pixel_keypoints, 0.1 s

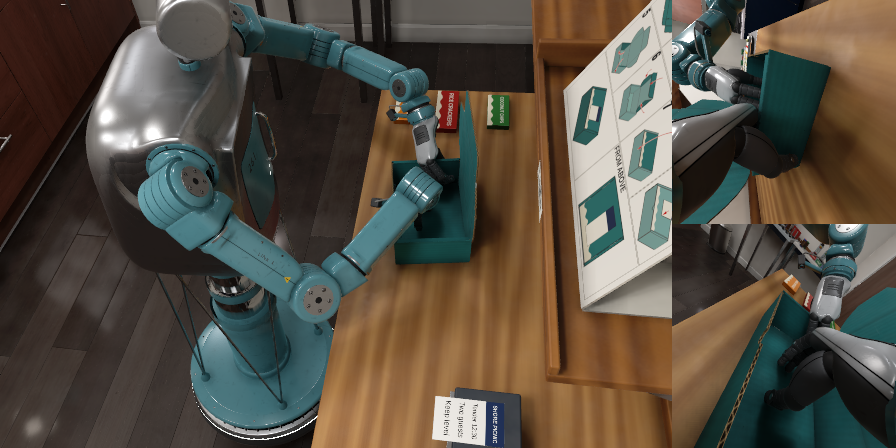R 189 -18 1438, 10 65 76, 26 -75 61, 42, tips 15 18 125, 21 75 125, 4 76 126. L 256 -115 1505, 63 58 51, 19 -75 63, 9, tips 16 -36 123, 22 -61 125, 4 -59 126. Base. Camera 1977, -10 -65 -76

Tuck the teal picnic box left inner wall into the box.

R584430500581504499586469501t500500500i500500500m500500500 L579374500609416502608433498t500507500i500494500m500493499 B500500500
